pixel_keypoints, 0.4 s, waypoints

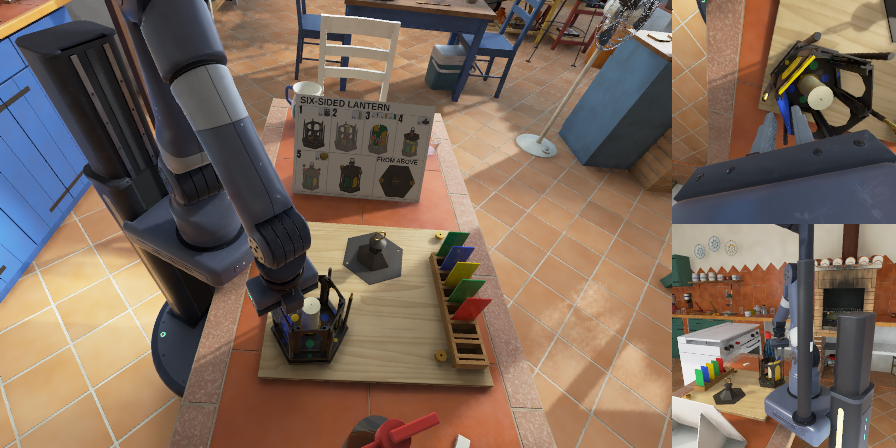R -96 164 615, -8 66 75, 84 -35 40, 24. Base. Camera 748, 8 -65 -75

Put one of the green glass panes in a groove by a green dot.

R462546437452614444473596448
